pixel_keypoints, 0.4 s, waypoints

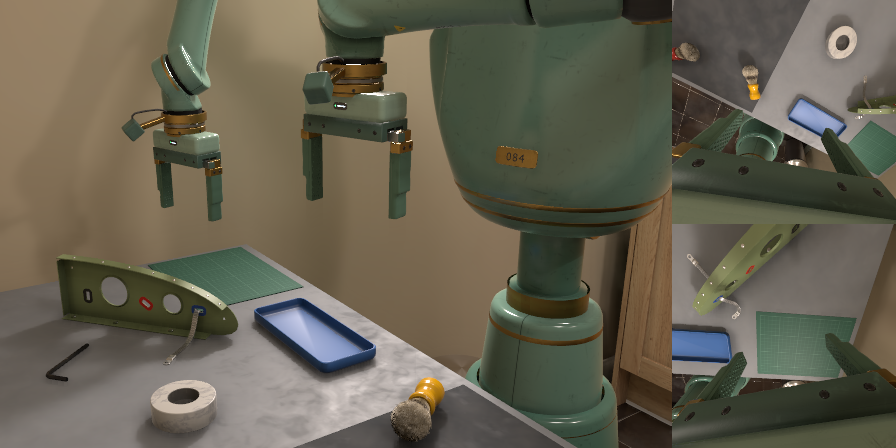R -235 -29 1145, 0 96 30, -76 -19 62, 110. L 21 -30 811, 0 96 30, -76 -19 62, 110. Base. Camera 465, 0 -96 -30

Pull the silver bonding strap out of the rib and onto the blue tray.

B494509500
